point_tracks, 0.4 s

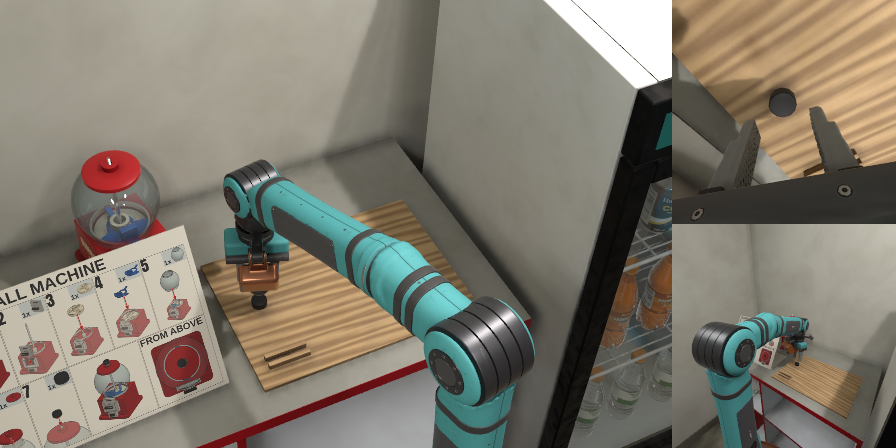R -141 108 1971, -1 74 67, 100 -6 8, 46. Base. Camera 1569, 2 -69 -72
0: (255.0, 233.6, 1.890)
1: (239.4, 283.3, 1.968)
2: (275.7, 281.0, 1.973)
base: (0.000, 0.000, 0.000)

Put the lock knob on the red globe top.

0: (254.2, 235.9, 1.894)
1: (238.8, 285.6, 1.971)
2: (275.0, 282.8, 1.977)
